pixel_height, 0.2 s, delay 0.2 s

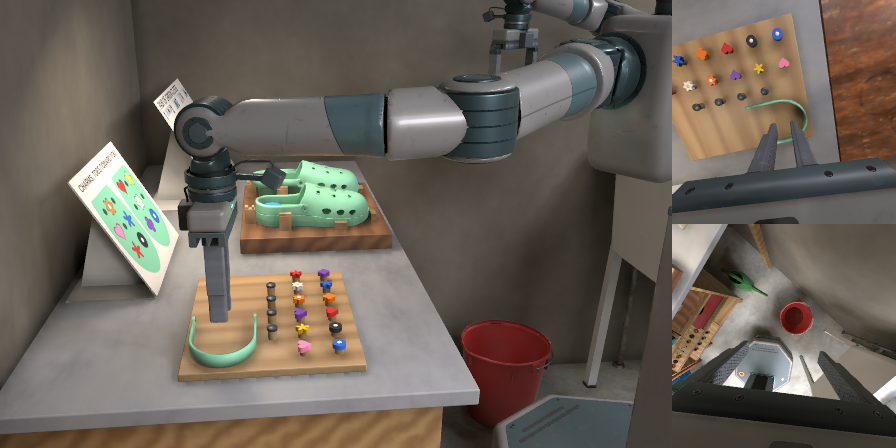R 461 252 1712, 0 100 0, 80 0 60, 128. L -162 421 815, 0 100 1, 3 1 -100, 24. Base. Camera 501, 0 34 94, 100 0 0

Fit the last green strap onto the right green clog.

R509093248 L217333065499491500500 B500500500
